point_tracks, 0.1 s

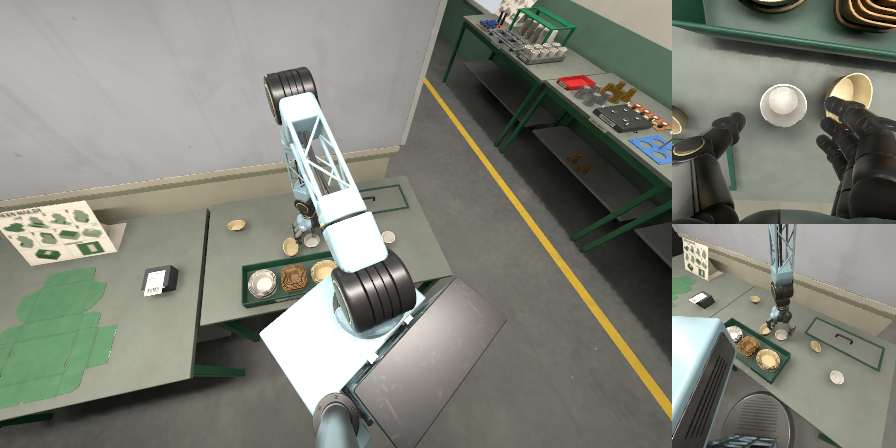R -129 52 1252, -2 54 84, -97 20 -16, 102, tips 0 -64 176, 30 61 178, 0 61 178, -30 61 178. Base. Camera 1184, 0 -53 -85
0: (308.3, 220.3, 1.151)
1: (321.5, 230.6, 1.262)
2: (298.1, 235.6, 1.243)
3: (0.000, -0.064, 0.176)
4: (0.030, 0.061, 0.178)
5: (0.000, 0.061, 0.178)
6: (-0.030, 0.061, 0.178)
base: (0.000, 0.000, 0.000)

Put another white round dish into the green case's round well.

0: (308.3, 221.9, 1.161)
1: (321.2, 232.0, 1.271)
2: (298.3, 236.9, 1.253)
3: (0.000, -0.063, 0.176)
4: (0.030, 0.059, 0.178)
6: (-0.030, 0.059, 0.178)
